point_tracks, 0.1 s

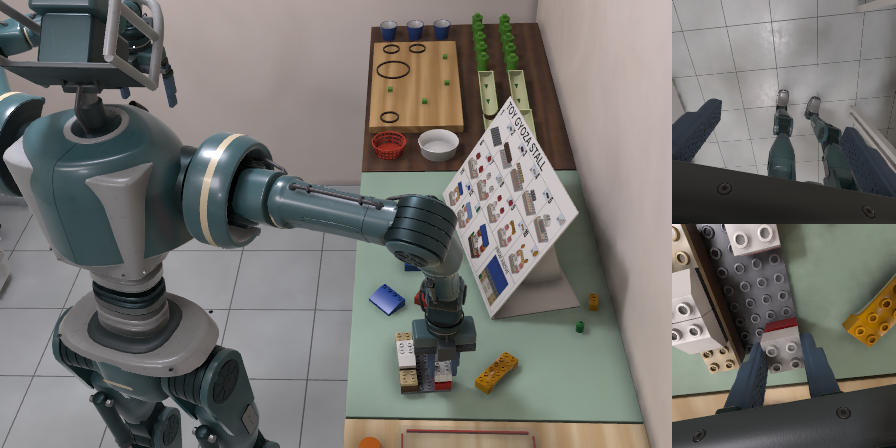R 201 274 1514, 6 75 65, 100 -7 -1, 30. L -407 -277 1742, 6 76 65, 92 20 -32, 110. Base. Camera 1257, -6 -75 -65
0: (443.0, 325.5, 1.436)
1: (428.0, 368.9, 1.515)
2: (454.7, 367.1, 1.514)
10: (135.3, 45.9, 1.664)
11: (173.4, 100.1, 1.721)
12: (122.6, 91.0, 1.763)
base: (0.000, 0.000, 0.000)

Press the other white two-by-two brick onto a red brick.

0: (442.9, 326.6, 1.438)
1: (436.0, 369.4, 1.516)
2: (446.6, 368.7, 1.516)
10: (135.2, 45.8, 1.664)
11: (173.3, 100.1, 1.721)
12: (122.6, 91.0, 1.763)
